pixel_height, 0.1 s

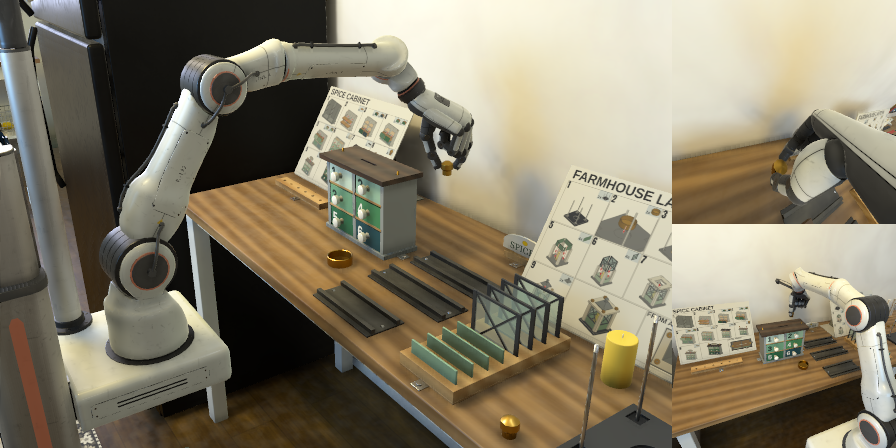R 253 490 1519, 5 98 18, 98 -1 -19, 11, tips 21 44 176, 22 89 178, 10 64 89, -15 61 79, -31 59 72. Base. Camera 694, -1 39 92, 100 2 0

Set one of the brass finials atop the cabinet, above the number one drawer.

R428148233500488502489t502514497i502486496m500500500r500501500l501499501 B500500500
